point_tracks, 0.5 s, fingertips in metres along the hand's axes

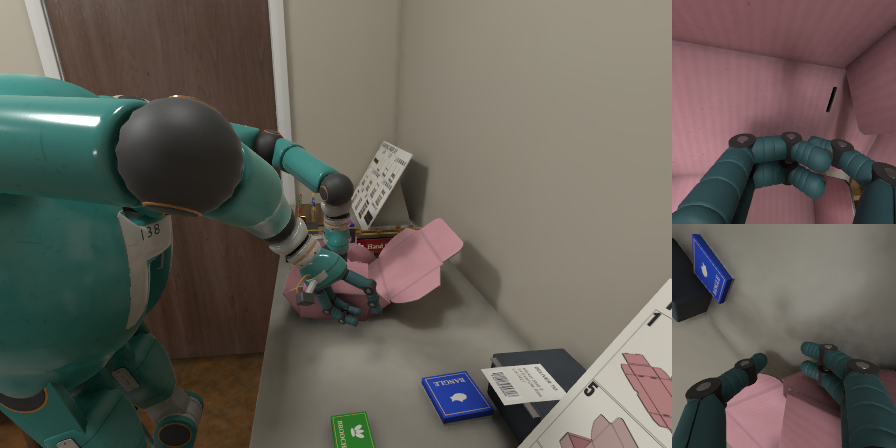R 50 160 639, 66 70 27, -69 42 59, 36, tips 0 -27 145, 12 26 147, -12 26 146. L 3 131 859, 0 87 49, -8 -49 87, 0, tips 0 31 129, 12 22 97, -12 22 97. Base. Camera 425, -2 -94 -33
0: (318.6, 266.2, 0.606)
1: (373.8, 305.4, 0.622)
2: (351.5, 313.7, 0.655)
3 thumb: (0.000, -0.027, 0.145)
4 index: (0.012, 0.026, 0.147)
5 middle: (-0.012, 0.026, 0.146)
10: (336.2, 234.3, 0.800)
11: (336.0, 273.2, 0.868)
12: (336.7, 278.2, 0.850)
13 thumb: (0.000, 0.031, 0.129)
14 index: (0.012, 0.022, 0.097)
15 middle: (-0.012, 0.022, 0.097)
base: (0.000, 0.000, 0.000)

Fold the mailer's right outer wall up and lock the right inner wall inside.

0: (316.4, 275.8, 0.608)
1: (373.4, 310.6, 0.628)
2: (351.0, 321.6, 0.656)
3 thumb: (0.000, -0.027, 0.146)
10: (336.1, 234.5, 0.800)
11: (335.9, 273.3, 0.868)
12: (336.6, 278.3, 0.851)
13 thumb: (0.000, 0.031, 0.130)
14 index: (0.012, 0.022, 0.096)
